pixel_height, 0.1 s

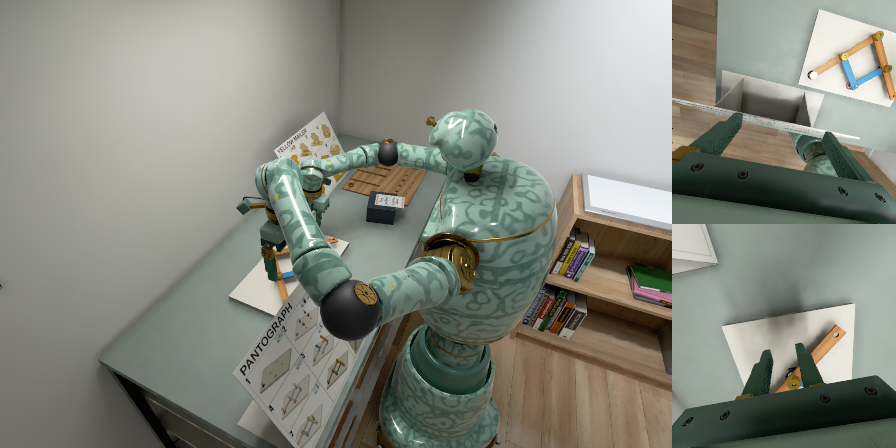R -77 841 1051, 0 100 0, 92 1 -38, 32. L -106 592 610, 0 100 0, 43 0 90, 110. Base. Camera 937, 0 63 78, 100 -1 0

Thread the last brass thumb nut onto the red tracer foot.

R319212095500450499500 L286257345 B500500500
